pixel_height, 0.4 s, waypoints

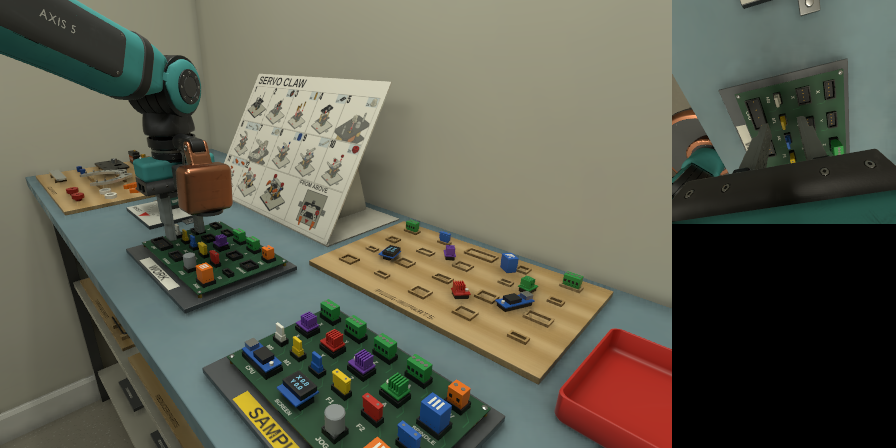R -250 268 642, 0 100 0, 75 0 66, 37. Camera 313, 0 38 93, 100 0 0

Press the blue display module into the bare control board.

R196213071500500499500
